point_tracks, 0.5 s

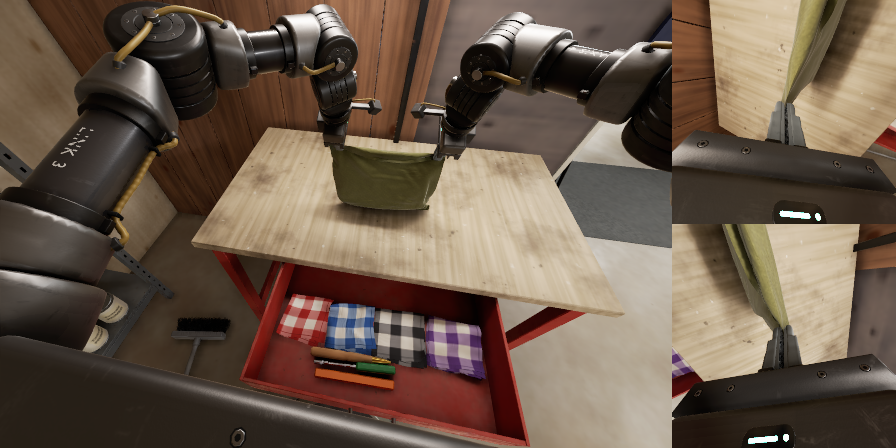R 266 -181 660, 8 26 96, 15 -96 24, 3. L 10 -214 685, 8 25 96, -16 96 -24, 2. Base. Camera 1457, 0 -64 -77
0: (454.8, 123.9, 0.544)
1: (437.3, 157.1, 0.657)
2: (437.8, 149.4, 0.663)
10: (335.5, 113.9, 0.570)
11: (338.1, 147.2, 0.683)
12: (339.4, 140.0, 0.688)
base: (0.000, 0.000, 0.000)

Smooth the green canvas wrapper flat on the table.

0: (460.7, 91.5, 0.529)
1: (442.2, 125.1, 0.646)
2: (443.3, 115.6, 0.649)
10: (337.8, 81.7, 0.555)
11: (341.4, 114.5, 0.673)
12: (342.5, 107.3, 0.674)
